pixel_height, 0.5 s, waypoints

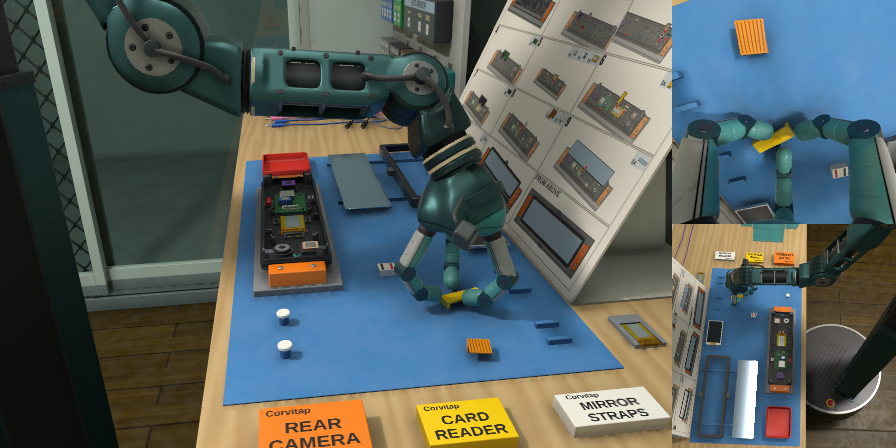R 126 361 586, -3 100 -2, -78 -2 63, 28, tips 0 -22 136, 19 11 136, -19 11 137. Base. Camera 370, -1 41 91, 100 2 0

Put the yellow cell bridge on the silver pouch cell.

R450301003500499500501t500499500i500500501m499501499 B499500500
